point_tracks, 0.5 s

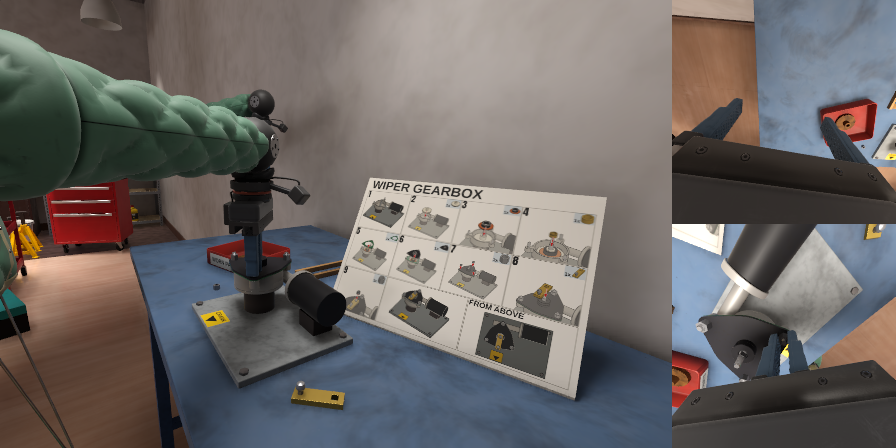R -144 76 577, -3 98 22, -2 22 -98, 12. L -261 -209 1167, -3 98 22, 44 21 -87, 110. Camera 1183, 3 -98 -22
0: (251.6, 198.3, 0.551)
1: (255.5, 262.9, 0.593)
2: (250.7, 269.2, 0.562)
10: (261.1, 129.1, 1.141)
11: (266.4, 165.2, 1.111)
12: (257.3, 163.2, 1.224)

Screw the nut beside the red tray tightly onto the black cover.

0: (251.8, 198.6, 0.552)
1: (260.9, 265.1, 0.584)
2: (245.4, 267.3, 0.572)
10: (261.1, 129.0, 1.141)
11: (266.4, 165.1, 1.110)
12: (257.4, 163.1, 1.224)
